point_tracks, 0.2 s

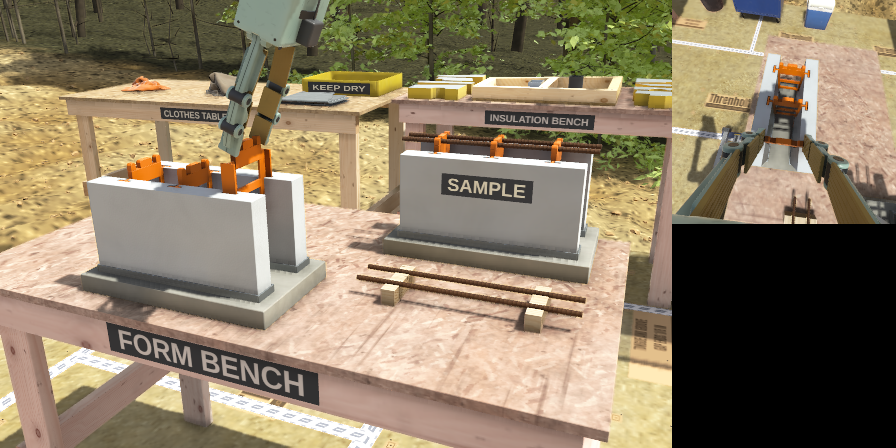R -141 -144 1013, -32 82 47, 43 -31 85, 74. Base. Camera 1185, -3 -94 -33
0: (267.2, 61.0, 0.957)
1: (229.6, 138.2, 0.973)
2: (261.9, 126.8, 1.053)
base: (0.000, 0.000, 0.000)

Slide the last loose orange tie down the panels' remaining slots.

0: (268.4, 80.0, 0.967)
1: (233.2, 155.3, 0.987)
2: (261.3, 144.3, 1.057)
